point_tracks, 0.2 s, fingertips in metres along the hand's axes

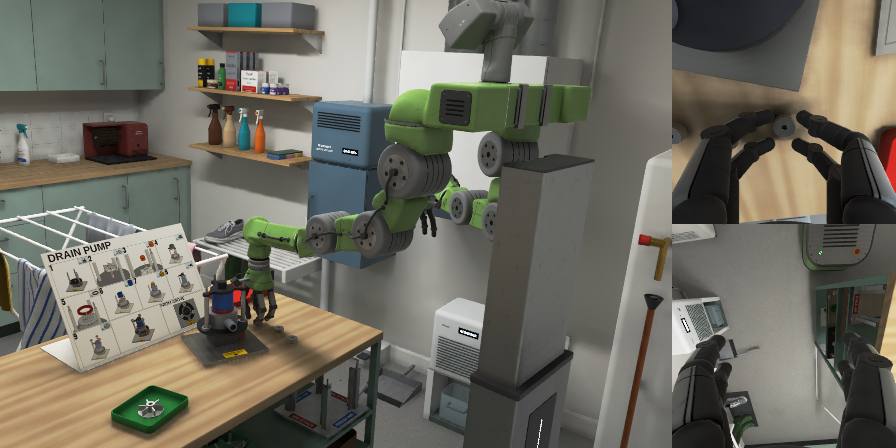R 263 39 1991, -5 96 26, -68 16 -72, 126, tips 18 -74 147, 18 74 147, -18 74 147, -18 -74 147. L -225 266 1756, -5 96 27, -66 -23 72, 24, tips 18 21 145, 18 -19 145, -18 -18 145, -18 17 145. Base. Camera 759, 5 -96 -26
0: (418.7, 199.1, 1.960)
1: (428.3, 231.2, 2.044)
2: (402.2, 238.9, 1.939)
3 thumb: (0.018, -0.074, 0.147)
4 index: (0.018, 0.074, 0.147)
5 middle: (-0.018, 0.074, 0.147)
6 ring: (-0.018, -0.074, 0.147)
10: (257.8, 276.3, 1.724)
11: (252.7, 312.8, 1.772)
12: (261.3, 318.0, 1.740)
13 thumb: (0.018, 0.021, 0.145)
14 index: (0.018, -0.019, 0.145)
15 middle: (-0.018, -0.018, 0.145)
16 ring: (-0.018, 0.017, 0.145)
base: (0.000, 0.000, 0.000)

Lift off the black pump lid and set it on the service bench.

0: (418.8, 199.1, 1.960)
1: (428.4, 231.2, 2.043)
2: (402.2, 239.0, 1.939)
10: (258.1, 263.0, 1.712)
11: (253.6, 300.2, 1.760)
12: (261.0, 305.2, 1.728)
13 thumb: (0.018, 0.024, 0.147)
14 index: (0.018, -0.024, 0.147)
15 middle: (-0.018, -0.024, 0.147)
16 ring: (-0.018, 0.024, 0.147)
